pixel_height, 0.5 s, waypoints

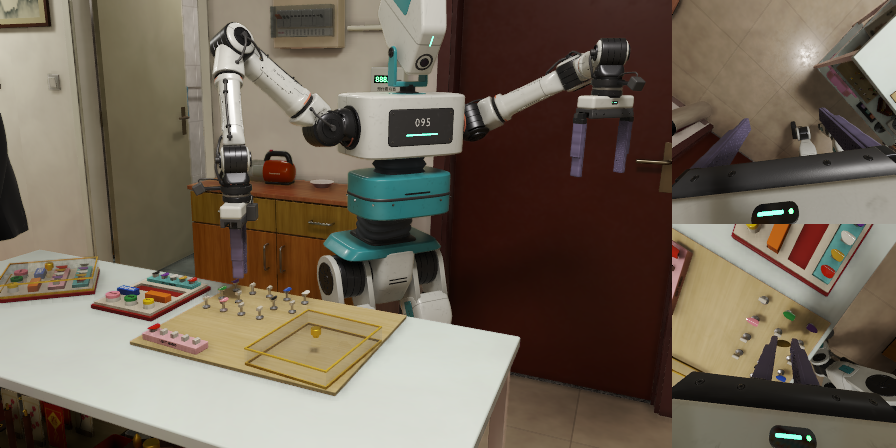R -221 457 1341, 1 100 0, 8 0 100, 24. L 604 225 1389, 0 100 0, -90 0 -44, 128. Base. Camera 538, 0 25 97, 100 0 0

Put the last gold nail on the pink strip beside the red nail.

R211279088500380501497 L597168313 B500500500
